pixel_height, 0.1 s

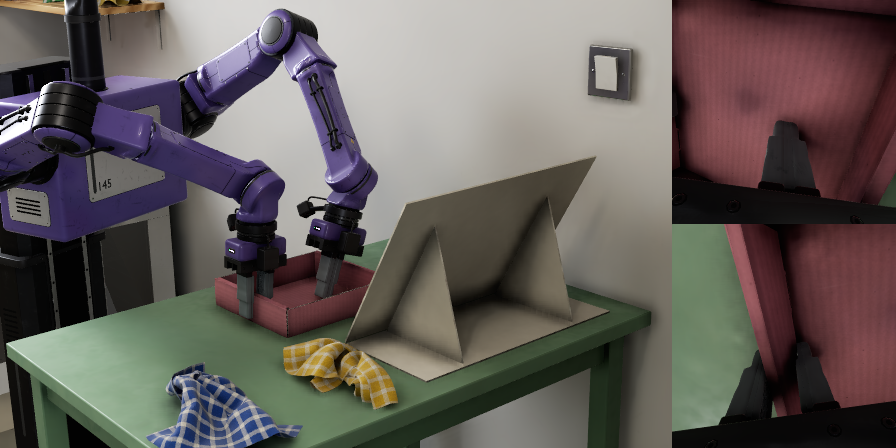R -157 663 1744, -6 100 -5, 77 8 63, 26. L -41 670 1841, -26 94 -22, 75 34 57, 0. Base. Camera 685, -1 28 96, 100 3 0

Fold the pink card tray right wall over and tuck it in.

R254309020505500495491 L322297001501500501500 B500500500
